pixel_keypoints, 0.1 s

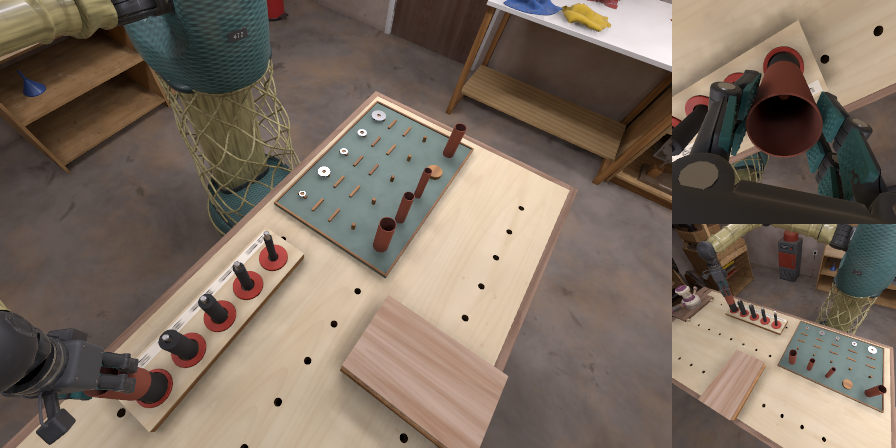R -368 248 527, -5 51 86, -99 11 -12, 52. Base. Camera 1697, 4 -51 -86

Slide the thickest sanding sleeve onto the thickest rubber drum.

R241719580305727564264737566 B500500500
